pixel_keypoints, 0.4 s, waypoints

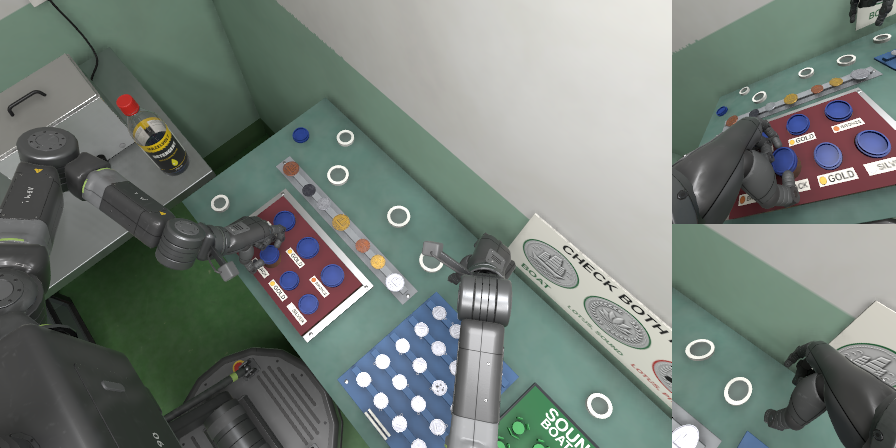R 252 72 849, -9 24 97, 65 -72 24, 48, tips 15 4 124, 15 90 124, 6 43 74, -10 40 66, -21 39 59. L -140 68 944, 28 52 81, -64 72 -25, 22, tips 17 -21 106, 17 -72 108, 6 -44 68, -10 -41 60, -21 -40 55. Base. Camera 911, -9 -39 -92

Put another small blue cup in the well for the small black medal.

R655537500t500500500i500500500m500500499r500500500l500500500 L413509522431560521442542519t500498499i501504499m500500500r500500500l501501501
